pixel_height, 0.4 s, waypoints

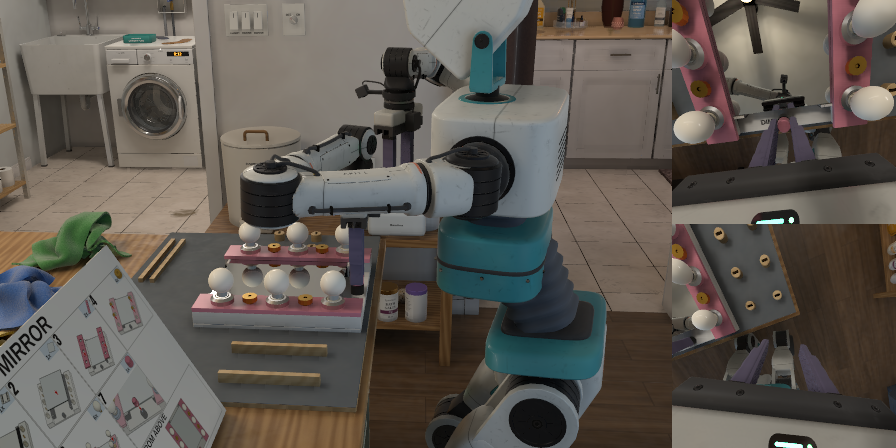R 125 495 1579, 0 100 0, 57 0 82, 57. L 28 596 1321, 0 100 0, 10 0 99, 22. Base. Camera 651, -1 35 94, 100 2 0

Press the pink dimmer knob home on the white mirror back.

R397182156 L356280042500500500478
